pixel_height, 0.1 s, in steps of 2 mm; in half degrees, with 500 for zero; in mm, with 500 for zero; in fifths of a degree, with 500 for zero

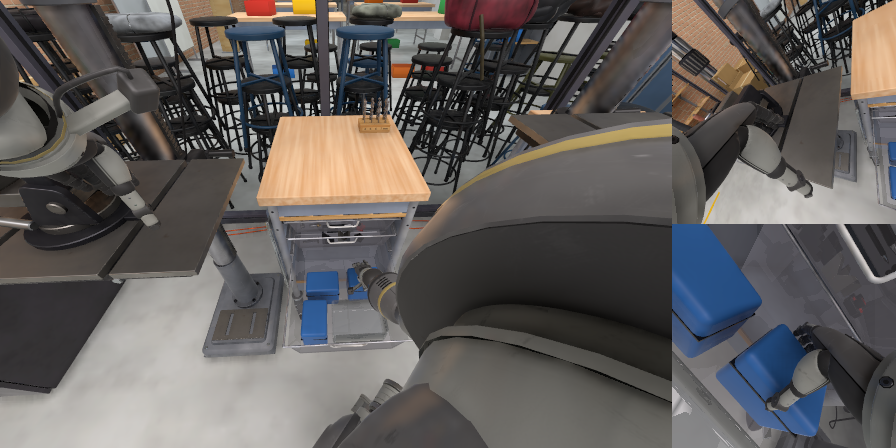R 98 820 445, 8 100 1, -25 1 97, 81, tips 6 1 104, 18 110 90, 2 100 101, -13 97 98, -26 106 69. L -247 185 212, 3 100 9, 70 4 -71, 81, tips 13 10 103, 18 -89 104, 3 -90 105, -11 -90 102, -24 -88 86. Head -48 47. Camera 1258, 0 73 68, 100 0 0

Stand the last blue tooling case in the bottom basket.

R359280218500500500497t500503500i501501500m500498501r501498501l500500500 L138199537 E500501
